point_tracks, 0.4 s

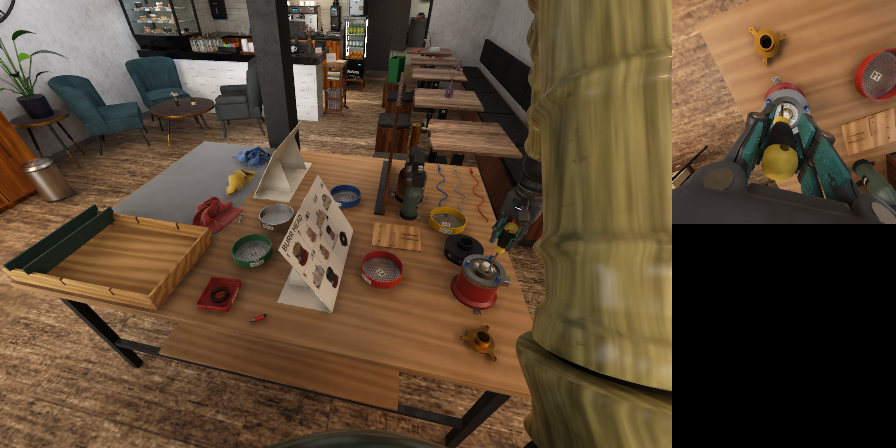R 469 39 776, 0 76 65, -67 -49 56, 31. Base. Head -16 40. Camera 817, 0 -77 -64
0: (523.2, 202.4, 0.698)
1: (513.4, 242.0, 0.762)
2: (495.0, 232.6, 0.791)
base: (0.000, 0.000, 0.000)
head: (-0.278, 0.698)

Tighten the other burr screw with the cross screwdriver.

0: (519.7, 201.3, 0.704)
1: (503.3, 238.5, 0.775)
2: (499.1, 233.7, 0.790)
head: (-0.277, 0.697)
